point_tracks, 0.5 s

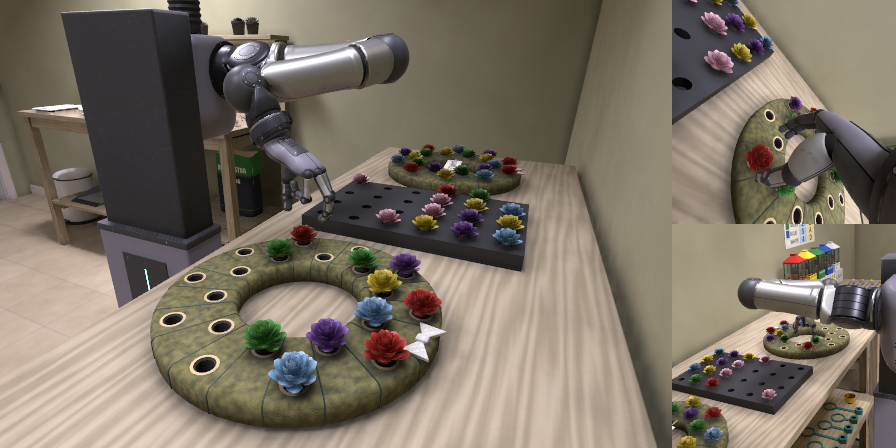R -47 -23 637, -1 92 39, 84 22 -49, 59, tips 13 3 105, 20 75 105, 5 75 106, -8 34 54. Base. Camera 1177, 1 -92 -39
0: (303.6, 131.5, 0.591)
1: (285.7, 203.4, 0.657)
2: (325.8, 213.3, 0.618)
3: (0.013, 0.003, 0.105)
4: (0.020, 0.075, 0.105)
5: (0.005, 0.075, 0.106)
6: (-0.008, 0.034, 0.054)
base: (0.000, 0.000, 0.000)

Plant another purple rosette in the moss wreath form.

0: (384.6, 99.4, 0.587)
1: (361.5, 173.9, 0.659)
2: (401.4, 184.1, 0.608)
6: (-0.008, 0.034, 0.055)
